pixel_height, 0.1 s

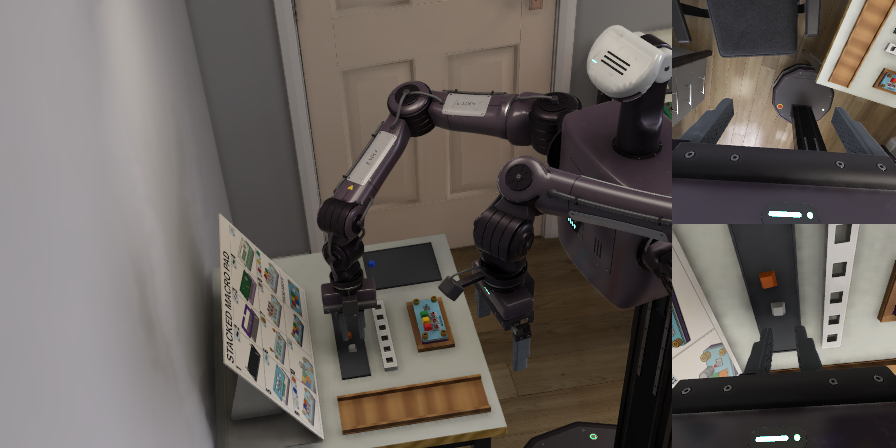R -100 1471 1371, 2 98 -18, 100 0 8, 24. L 153 1090 991, 0 100 0, -33 0 94, 110. Base. Camera 1532, -6 65 76, 100 9 0

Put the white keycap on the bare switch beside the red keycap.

R351339040500500501500 L501334442
